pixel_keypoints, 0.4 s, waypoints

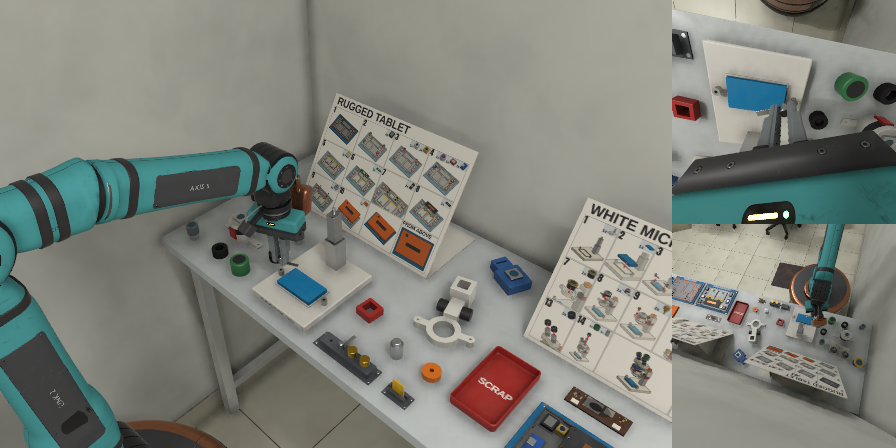R -118 69 1274, 3 78 62, -93 -21 31, 11. Base. Camera 934, -3 -78 -62

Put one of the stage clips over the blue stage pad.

R437474513446544512439537514 B500500500
